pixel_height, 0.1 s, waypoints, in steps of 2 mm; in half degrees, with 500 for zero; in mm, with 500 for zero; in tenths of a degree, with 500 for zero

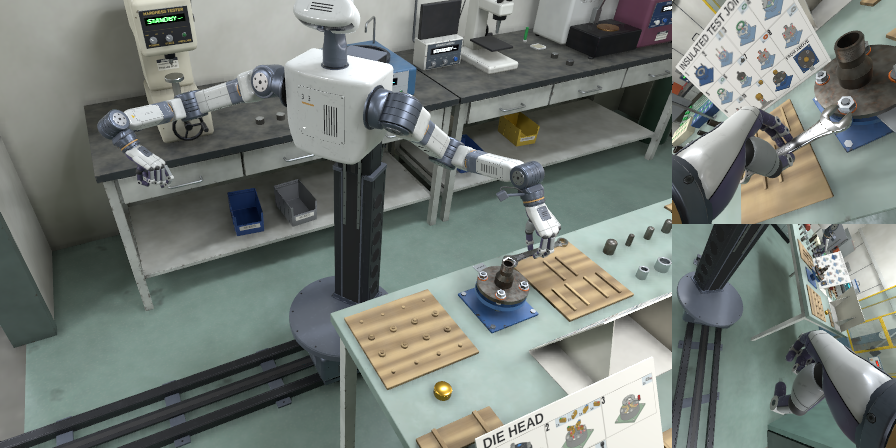R -569 913 1363, -5 97 -25, 98 0 -18, 22, tips 16 21 107, 17 72 108, 7 44 74, -10 40 66, -22 39 60. L 568 1001 1160, 0 100 0, -45 0 89, 14, tips 15 -33 124, 24 -63 125, 6 -63 125, -10 -43 56, -22 -42 51. Base. Camera 1906, 0 61 79, 100 1 0

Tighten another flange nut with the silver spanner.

R154187497500501500501t500500501i500501500m500500500r500500500l500500500 L534248453500500500486t502479492i498511496m499510496r500500500l500500501 B500500500
